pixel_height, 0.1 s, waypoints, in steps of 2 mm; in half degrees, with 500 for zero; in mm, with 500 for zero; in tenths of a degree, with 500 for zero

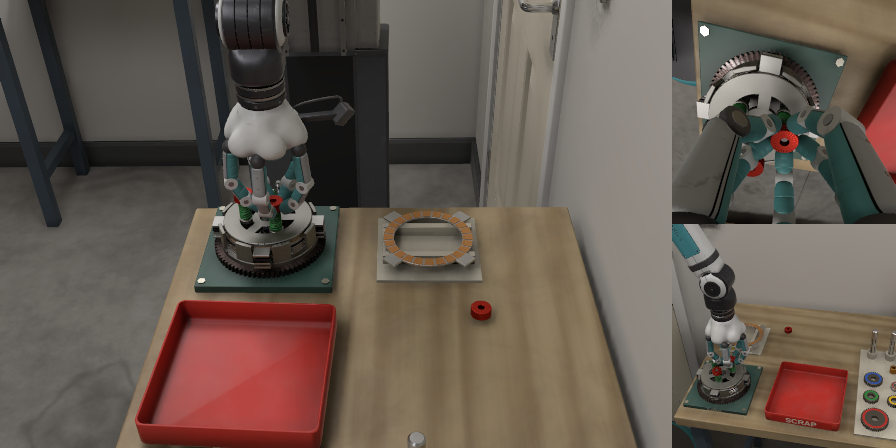R -111 609 879, 0 100 0, -71 0 -70, 20, tips 0 -18 146, 17 -6 146, 10 15 146, -10 15 146, -17 -5 146. Base. Camera 1562, -3 59 80, 100 5 0

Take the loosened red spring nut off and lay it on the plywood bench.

R272200477500448500485t500515492i480507487m489481487r513484488l520507488 B500500500
